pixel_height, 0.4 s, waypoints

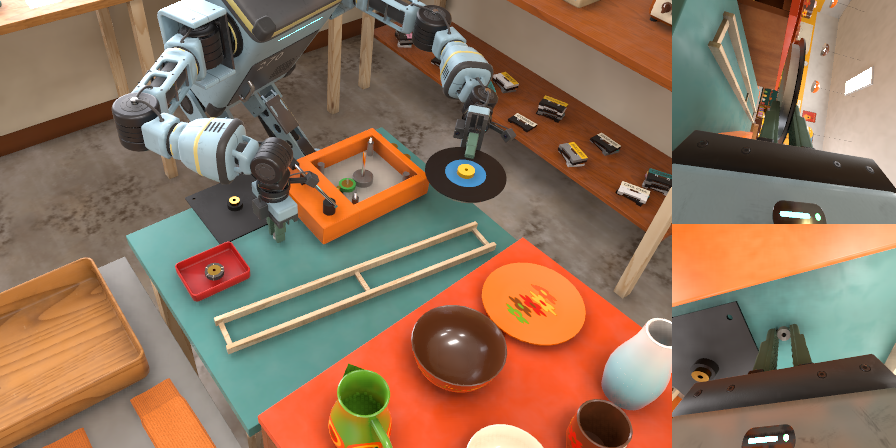R -105 1017 949, 0 100 0, 57 0 -82, 18. L 320 898 1079, -27 1 -96, 1 -100 -1, 13. Camera 1030, 2 72 69, 100 -3 0

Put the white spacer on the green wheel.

R276229021501501500482 L468156134499500500487
